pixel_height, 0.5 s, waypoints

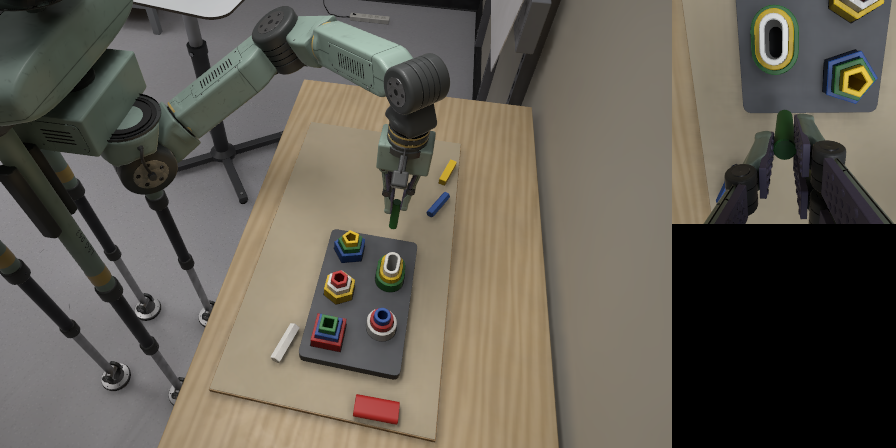R 112 652 566, 0 100 1, -98 0 22, 14. Base. Camera 820, 0 79 62, 100 0 0

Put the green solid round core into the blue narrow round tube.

R386286168500500500495
